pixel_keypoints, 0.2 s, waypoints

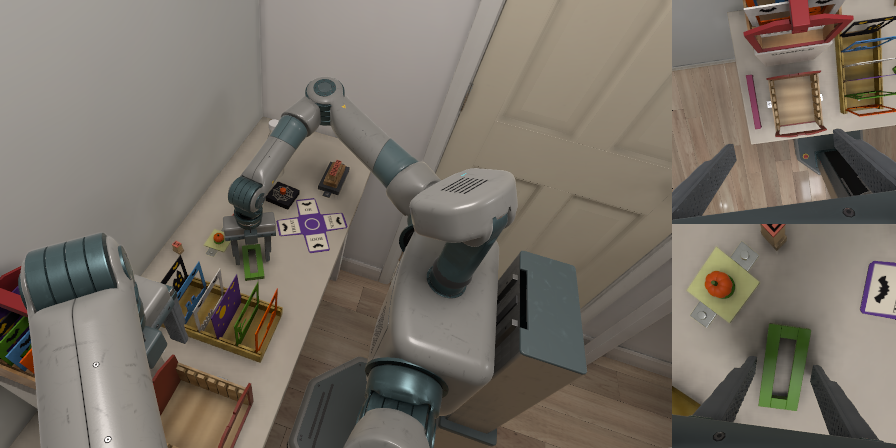R -237 96 1148, -10 64 76, 97 -10 22, 71. L -252 214 551, -11 64 76, 29 -71 64, 128. Base. Camera 989, 11 -64 -76

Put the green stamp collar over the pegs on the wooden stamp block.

R414513506400555506432549506 L290678500344660500281817500 B500500500
